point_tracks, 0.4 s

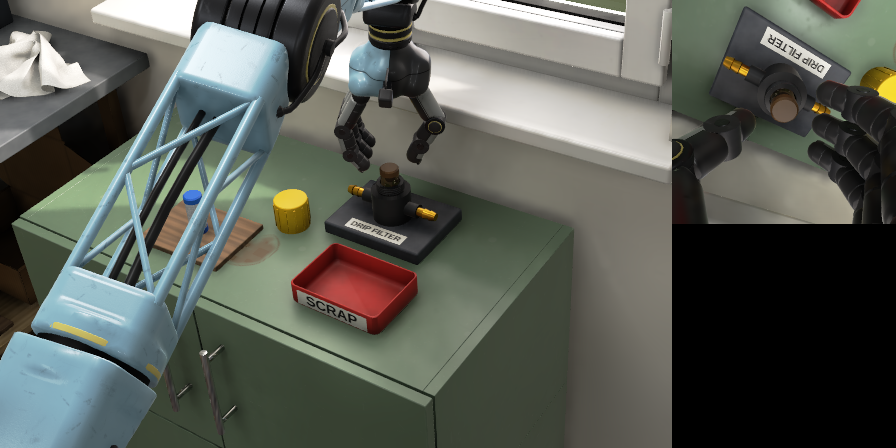R 78 -111 1589, 3 80 60, -99 -7 14, 49, tips 0 -37 176, 30 35 178, 0 35 178, -30 35 178. Camera 1815, -9 -79 -60
0: (389.0, 74.7, 1.516)
1: (412.2, 148.4, 1.584)
2: (365.2, 145.4, 1.594)
3: (0.000, -0.037, 0.176)
4: (0.030, 0.035, 0.178)
5: (0.000, 0.035, 0.178)
6: (-0.030, 0.035, 0.178)

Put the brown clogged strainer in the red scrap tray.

0: (389.9, 96.6, 1.537)
1: (405.8, 167.7, 1.607)
2: (374.4, 165.8, 1.613)
3: (0.000, -0.027, 0.176)
4: (0.030, 0.026, 0.178)
5: (0.000, 0.026, 0.178)
6: (-0.030, 0.026, 0.178)
